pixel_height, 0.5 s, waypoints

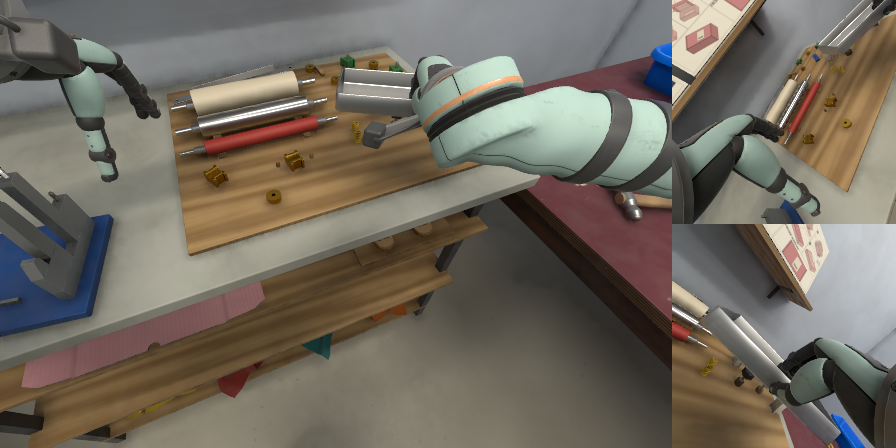R 115 242 395, 4 85 52, 10 -52 85, 0, tips 13 33 104, 19 46 105, 5 45 105. L -207 191 259, 0 100 0, 0 0 -100, 81, tips 13 10 103, 18 -89 104, 3 -89 105. Base. Head 0 34. Camera 392, 0 79 61, 100 0 0

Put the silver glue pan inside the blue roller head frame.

R419055223495532499500t502515494i499492497m499492496 L128136202500500500500 B500500500
